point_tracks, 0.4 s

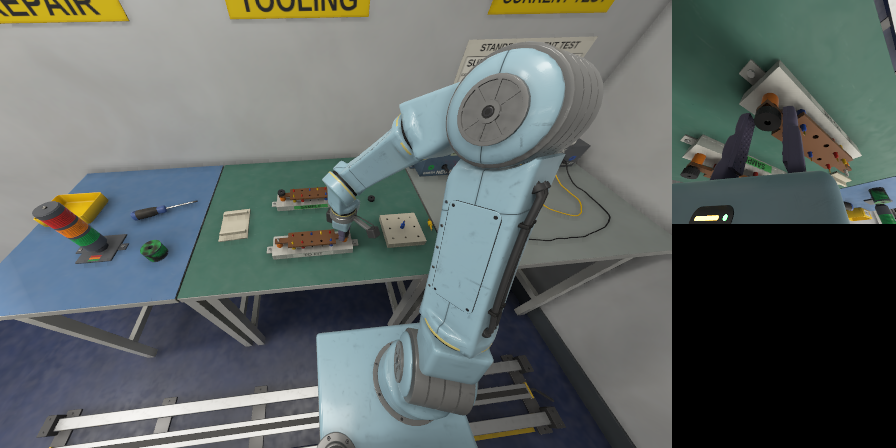R 19 34 652, 0 65 76, -40 70 -59, 33. Base. Camera 584, 0 -64 -77
0: (342.7, 205.7, 0.561)
1: (345.0, 228.3, 0.668)
2: (338.1, 241.6, 0.636)
base: (0.000, 0.000, 0.000)

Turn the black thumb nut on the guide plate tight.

0: (348.2, 205.5, 0.561)
1: (341.8, 228.3, 0.667)
2: (350.8, 241.1, 0.637)
